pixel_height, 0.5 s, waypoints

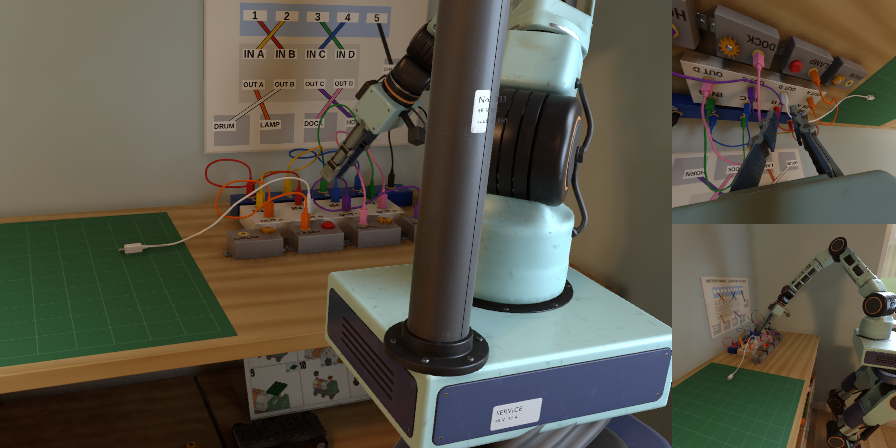R 22 372 1337, -50 81 31, -54 0 -84, 24. Base. Camera 501, 2 34 94, 100 -6 0

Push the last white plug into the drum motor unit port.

R313172142472556474522 B500500500
